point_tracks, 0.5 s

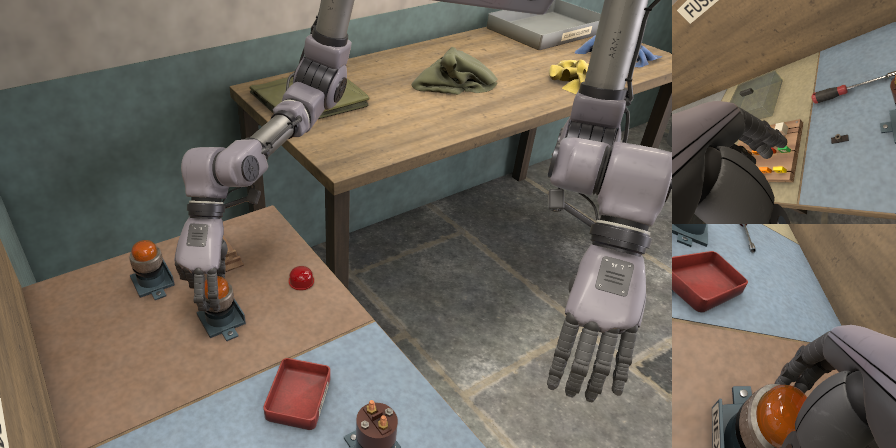R -217 121 1077, 1 79 61, -10 61 -79, 52, tips 15 13 124, 24 81 126, 5 80 125, -11 41 60, -27 38 55. L 292 155 739, 0 80 60, 43 -55 72, 96, tips 15 12 123, 26 -105 124, 5 -106 125, -16 -106 122, -40 -102 103. Base. Camera 819, 0 -80 -60
0: (205.4, 238.4, 1.004)
1: (220.1, 276.5, 1.106)
2: (209.8, 304.2, 1.048)
3: (0.015, 0.013, 0.124)
4: (0.024, 0.081, 0.126)
5: (0.005, 0.080, 0.125)
6: (-0.011, 0.041, 0.060)
7: (-0.027, 0.038, 0.055)
10: (595.2, 275.9, 0.667)
11: (576.6, 317.0, 0.781)
12: (562.6, 382.2, 0.697)
13: (0.015, 0.012, 0.123)
14: (0.026, -0.105, 0.124)
15: (0.005, -0.106, 0.125)
16: (-0.016, -0.106, 0.122)
17: (-0.040, -0.102, 0.103)
base: (0.000, 0.000, 0.000)

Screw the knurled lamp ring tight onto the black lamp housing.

0: (204.8, 238.3, 1.004)
1: (229.7, 285.1, 1.087)
2: (198.9, 294.9, 1.068)
3: (0.016, 0.037, 0.120)
4: (0.023, 0.067, 0.124)
5: (0.005, 0.069, 0.123)
6: (-0.012, 0.042, 0.056)
7: (-0.027, 0.040, 0.051)
10: (594.8, 275.9, 0.667)
11: (576.2, 317.0, 0.781)
12: (562.2, 382.2, 0.697)
